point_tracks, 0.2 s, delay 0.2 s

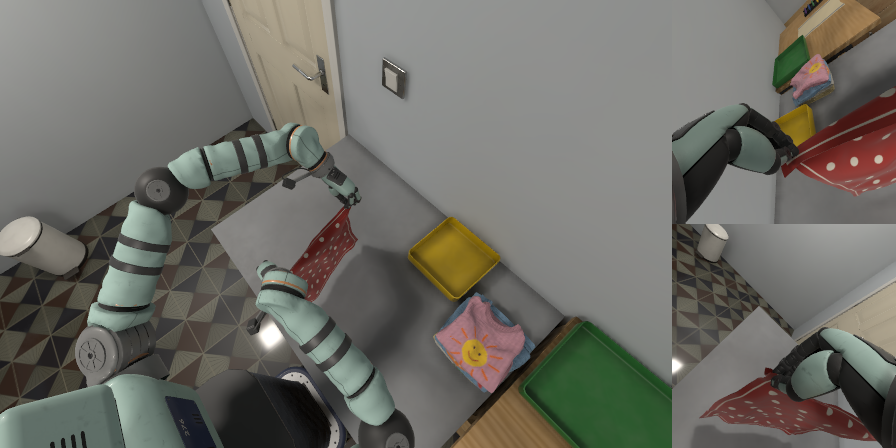R -137 139 734, 10 46 88, -56 -71 43, 0, tips 12 37 103, 15 48 105, 4 46 104. L 27 -50 806, 15 49 86, -89 -31 34, 0, tips 12 -43 101, 18 -40 103, 3 -44 105. Base. Camera 983, -11 -47 -88
0: (259.2, 265.6, 0.628)
1: (277.5, 286.7, 0.730)
2: (273.3, 279.9, 0.738)
3: (0.012, 0.037, 0.103)
4: (0.015, 0.048, 0.105)
5: (0.004, 0.046, 0.104)
10: (338.7, 173.7, 0.702)
11: (342.0, 202.0, 0.809)
12: (349.2, 204.3, 0.802)
13: (0.012, -0.043, 0.101)
14: (0.018, -0.040, 0.103)
15: (0.003, -0.044, 0.105)
base: (0.000, 0.000, 0.000)

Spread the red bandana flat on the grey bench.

0: (267.3, 273.7, 0.636)
1: (284.3, 293.5, 0.738)
2: (280.1, 286.6, 0.746)
3: (0.016, 0.058, 0.091)
4: (0.017, 0.031, 0.097)
5: (0.004, 0.039, 0.101)
10: (346.8, 181.0, 0.709)
11: (349.1, 208.1, 0.815)
12: (356.2, 210.4, 0.809)
13: (0.015, -0.058, 0.092)
14: (0.016, -0.028, 0.096)
15: (0.004, -0.036, 0.101)
